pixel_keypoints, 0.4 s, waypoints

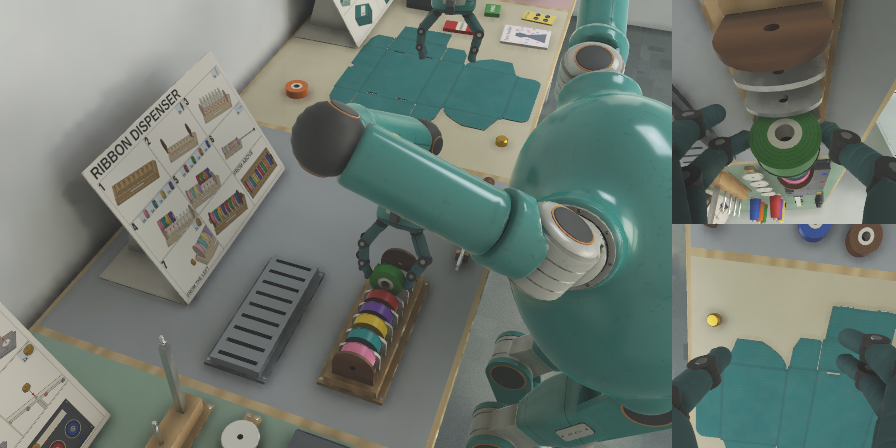R 239 -367 1501, -3 84 55, -98 -13 16, 87, tips 0 -52 146, 12 51 147, -12 52 147. L 91 86 1198, -19 94 29, 86 30 -41, 62, tips 0 36 146, 12 -54 146, -12 -32 147. Base. Camera 1750, -1 -73 -68

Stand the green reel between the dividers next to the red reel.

R616160500637247500584240500t500500500i500500500m500500500 L567494515569599519535580513t500490499i500500500m500516496 B500500500
